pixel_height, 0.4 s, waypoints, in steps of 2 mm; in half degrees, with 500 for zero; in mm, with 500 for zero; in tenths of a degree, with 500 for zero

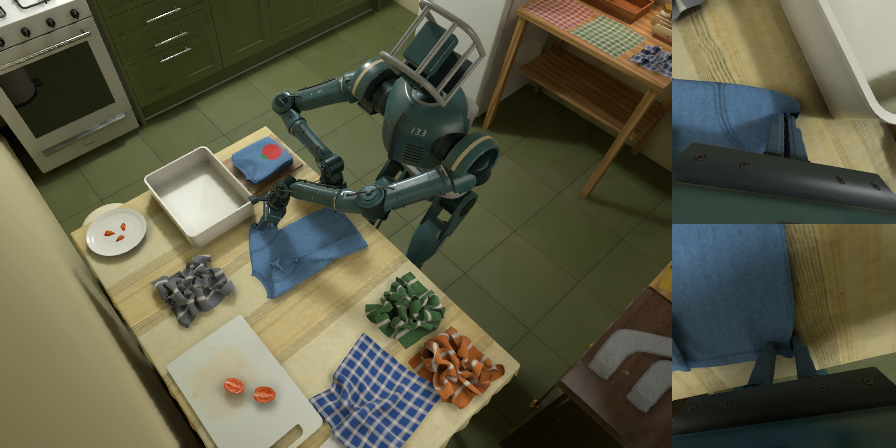R 3 1407 1070, 3 100 -4, -56 6 83, 25. L -251 1404 982, -48 87 -12, -10 9 99, 4. Base. Camera 2180, 1 82 58, 100 -1 0

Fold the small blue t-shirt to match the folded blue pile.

R334206385500500501490 L260225386501500500501 B500500500
